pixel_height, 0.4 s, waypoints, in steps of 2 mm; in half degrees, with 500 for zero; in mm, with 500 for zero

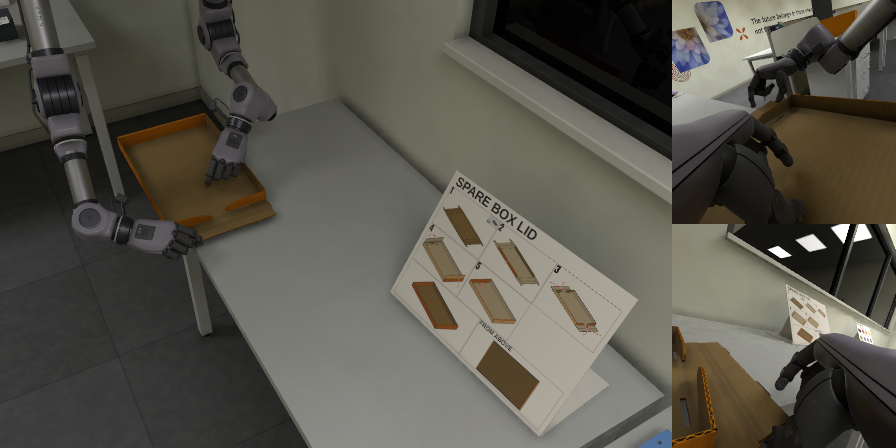R -334 1025 1099, 56 79 24, 81 -48 -33, 24, tips 13 19 124, 23 72 125, 5 44 75, -11 40 66, -27 38 60. L -314 1015 1343, -36 93 -11, 7 14 99, 22, tips 15 -21 124, 23 -71 126, 5 -43 75, -11 -40 67, -27 -38 60. Camera 1786, 0 66 75, 100 0 0

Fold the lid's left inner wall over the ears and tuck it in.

R190232396500492504486t503504500i500500500m500500499r500500500l500500500 L213180382499500500501t494501500i500500500m500500500r500500500l500500500
